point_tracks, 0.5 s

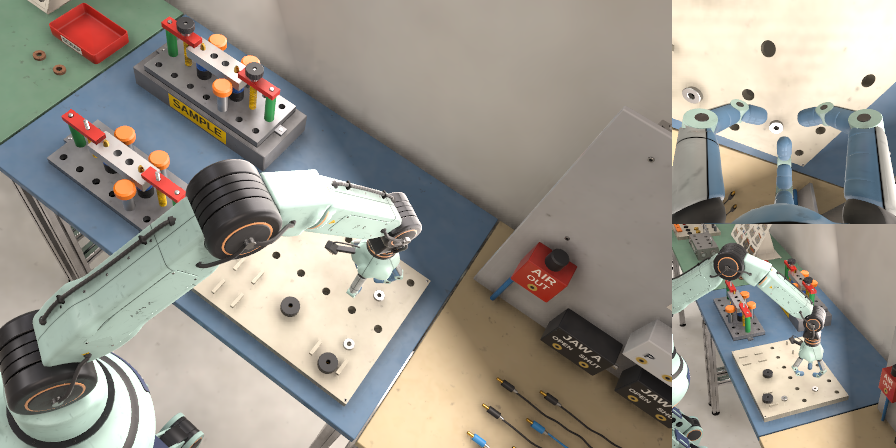R 60 115 1226, -17 49 86, 57 -66 49, 36, tips 0 -29 133, 21 13 133, -21 13 133. Base. Camera 1149, 16 -49 -86
0: (376.7, 252.4, 1.124)
1: (356.3, 287.3, 1.212)
2: (370.8, 268.4, 1.240)
3: (0.000, -0.029, 0.133)
4: (0.021, 0.013, 0.133)
5: (-0.021, 0.013, 0.133)
base: (0.000, 0.000, 0.000)

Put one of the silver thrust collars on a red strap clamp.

0: (394.7, 265.7, 1.138)
1: (373.8, 299.2, 1.228)
2: (387.6, 280.5, 1.254)
3: (0.000, -0.026, 0.133)
4: (0.022, 0.013, 0.133)
5: (-0.022, 0.013, 0.133)
